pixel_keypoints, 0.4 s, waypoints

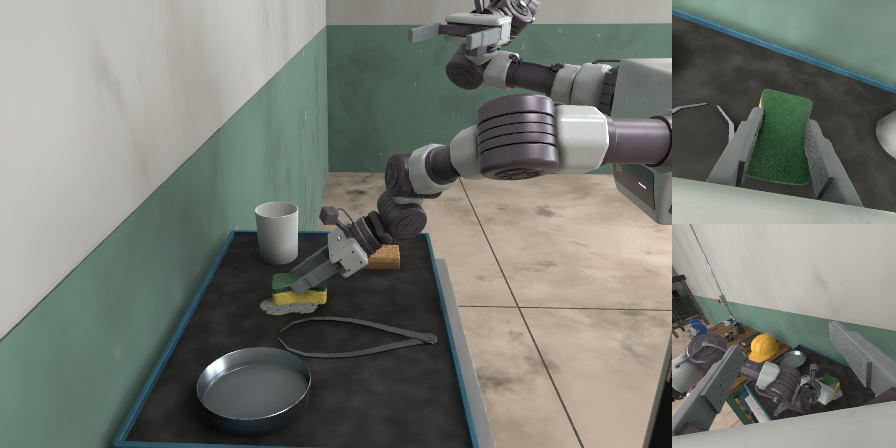R 180 -315 974, -67 36 -65, -74 -29 61, 104. L -73 104 1026, -82 54 18, -5 -38 92, 47. Camera 541, -1 -92 -39

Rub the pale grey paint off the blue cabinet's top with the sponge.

R641208500637227500575217500 L506558509452598506451624512
